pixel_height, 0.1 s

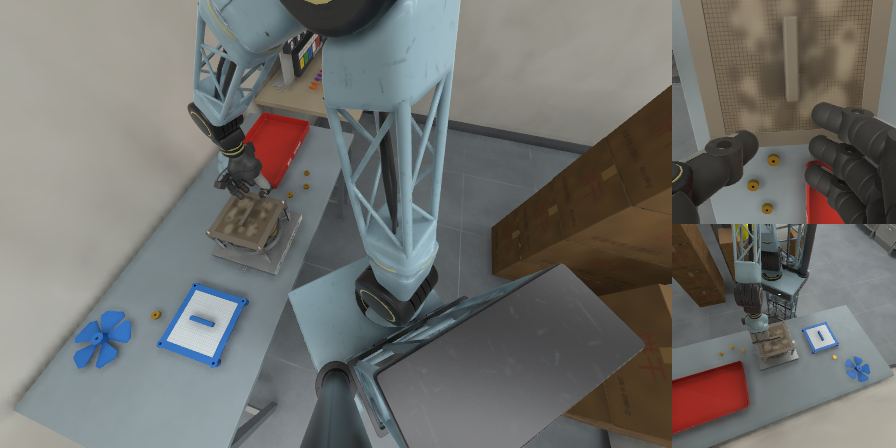R -271 588 456, -3 100 2, -92 -4 39, 43, tips 0 -34 176, 30 31 178, 0 32 178, -30 31 178. Camera 805, 0 87 49, 100 0 0

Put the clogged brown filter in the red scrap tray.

R244201215500494500500t500500500i500500500m500500500r500500500
